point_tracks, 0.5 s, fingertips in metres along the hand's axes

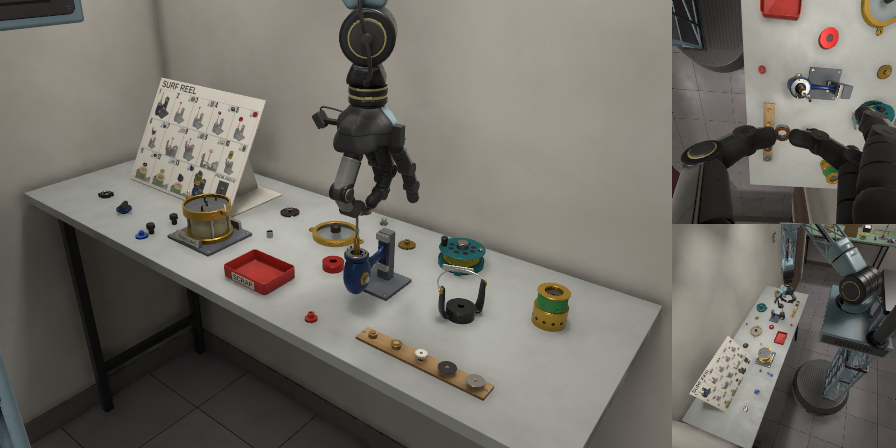R 50 -26 971, 1 90 44, 61 -35 71, 14, tips 0 -21 158, 30 100 174, 0 16 160, -30 100 174. Base. Camera 619, 0 -90 -44
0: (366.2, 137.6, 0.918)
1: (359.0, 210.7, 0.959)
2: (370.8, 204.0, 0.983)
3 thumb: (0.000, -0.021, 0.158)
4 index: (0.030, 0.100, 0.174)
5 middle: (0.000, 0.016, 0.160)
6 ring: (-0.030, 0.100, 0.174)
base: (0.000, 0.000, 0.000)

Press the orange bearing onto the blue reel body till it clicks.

0: (358.7, 122.1, 0.963)
1: (353.8, 191.2, 1.009)
2: (361.1, 187.9, 1.023)
3 thumb: (0.000, -0.019, 0.157)
4 index: (0.030, 0.101, 0.173)
5 middle: (0.000, 0.011, 0.158)
6 ring: (-0.030, 0.101, 0.173)
